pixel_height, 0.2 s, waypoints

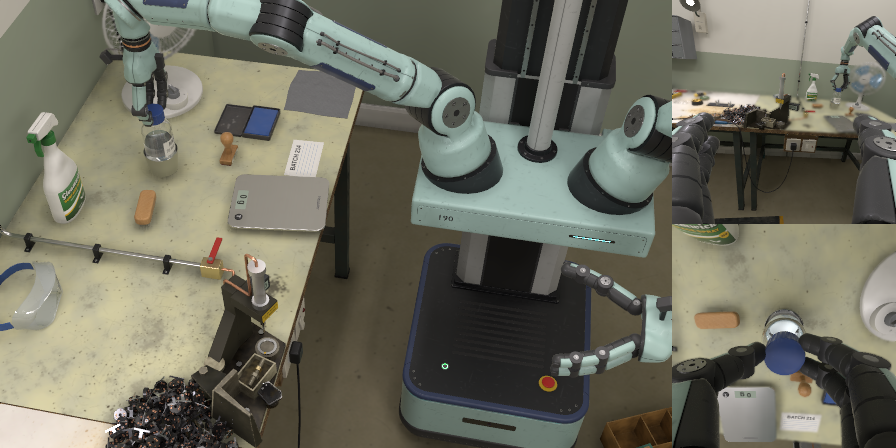R -425 1291 1552, 0 100 0, 12 0 99, 35, tips 0 -31 176, 15 26 177, -15 28 178. L 375 1189 891, -97 7 24, 22 -14 96, 152, tips 0 92 177, 15 -91 178, -15 -91 178. Camera 1476, -1 73 68, 100 1 0

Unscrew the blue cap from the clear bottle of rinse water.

R150107187500500500485t500533486i500474490m500473490 L568316288
